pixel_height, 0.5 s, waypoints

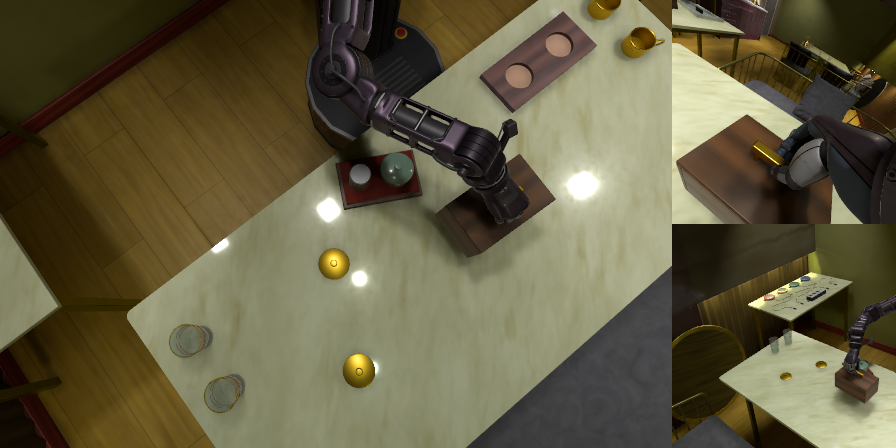R 318 843 208, 19 97 16, 66 0 -75, 9, tips 13 29 104, 17 51 105, 4 51 105, -11 49 102, -23 48 91. Base. Camera 1043, -1 98 19, 100 1 0

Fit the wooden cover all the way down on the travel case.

R417154243500543499491t500515494i500491497m500497498r501497499l500500500 B500500500
